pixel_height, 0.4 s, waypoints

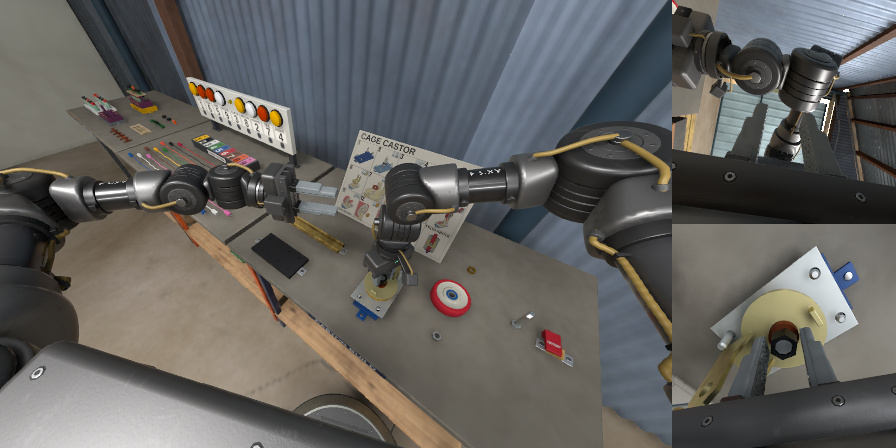R 123 524 310, 0 100 0, -87 0 -49, 32. L -10 274 324, 97 0 -23, 0 -100 0, 34. Base. Camera 599, 0 72 70, 100 0 0

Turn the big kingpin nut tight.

R381277074500398500500 L330201324 B500500500
